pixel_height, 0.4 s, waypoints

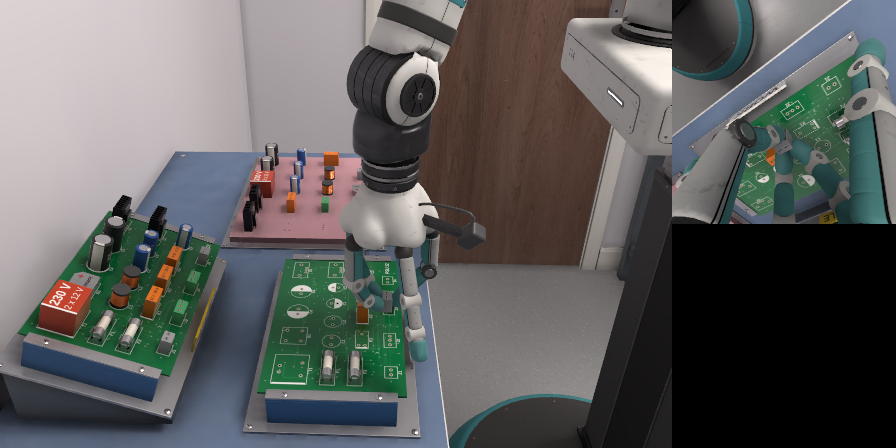R 53 437 575, 0 100 0, -100 0 4, 9, tips 0 -12 146, 95 -31 143, 8 10 146, -7 10 146, -90 -29 145. Base. Camera 516, -1 51 86, 100 1 0

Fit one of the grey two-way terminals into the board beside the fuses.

R390350056499500500491t500514492i505499496m496489494r504489494l500500500 B500500500
